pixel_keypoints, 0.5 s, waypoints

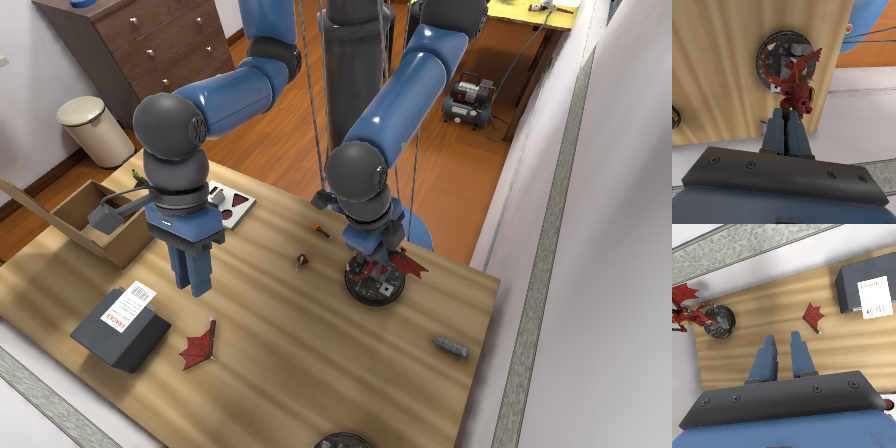R -210 85 486, -8 89 45, -87 -28 41, 22. L 86 53 590, 28 53 80, 60 -74 29, 9. Base. Camera 687, -4 -56 -83

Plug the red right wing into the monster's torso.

R346477499367595499347579499 L535488498554529503540557495 B500500500
